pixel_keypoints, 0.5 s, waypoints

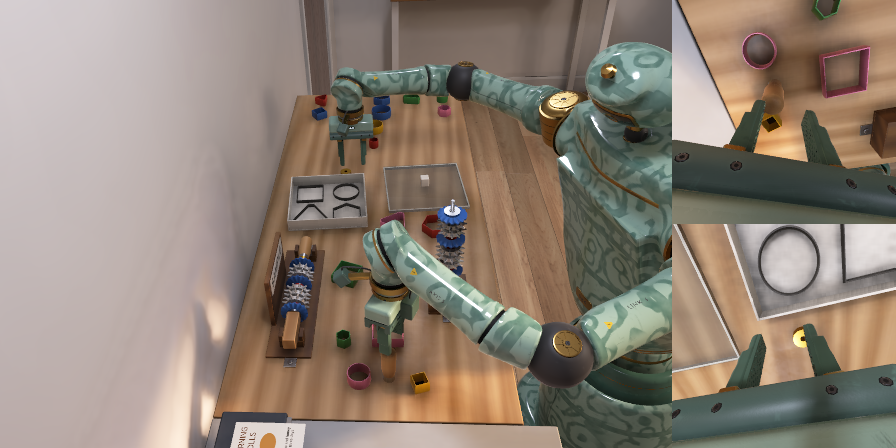R 45 -170 1645, 6 81 59, -100 5 4, 44. L 99 202 1106, 7 78 62, 48 -57 67, 43. Base. Camera 937, -6 -79 -61

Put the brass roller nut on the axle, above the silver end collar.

R508345520522403520499405520 L553595500 B500500500
